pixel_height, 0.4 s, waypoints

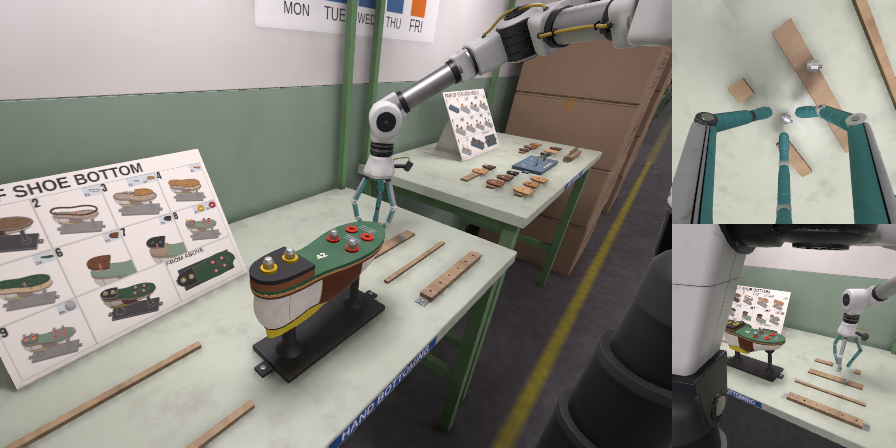R 128 441 879, 0 100 1, -31 1 -95, 37, tips 0 -25 200, 22 12 199, -21 12 200. Base. Camera 482, 2 45 89, 100 -5 0

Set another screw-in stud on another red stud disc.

R370229019500504500491t500505500i496498500m504497500 B500500500
